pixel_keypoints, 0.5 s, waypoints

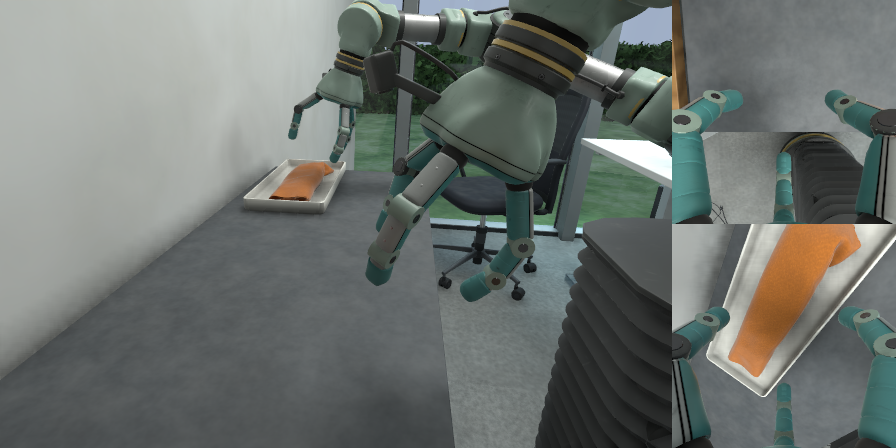R -25 -164 887, -32 87 37, 94 35 -1, 115, tips 0 -65 147, 57 33 147, -57 33 147. L 65 25 353, -41 83 38, -31 -52 80, 90, tips 0 53 147, 45 -27 147, -46 -27 147. Base. Camera 1060, 1 -93 -36

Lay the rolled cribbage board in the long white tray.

R540265473490339474550372474t500500500i500500500m500500500 L658343501t500500500i500500500m500500500 B500500500
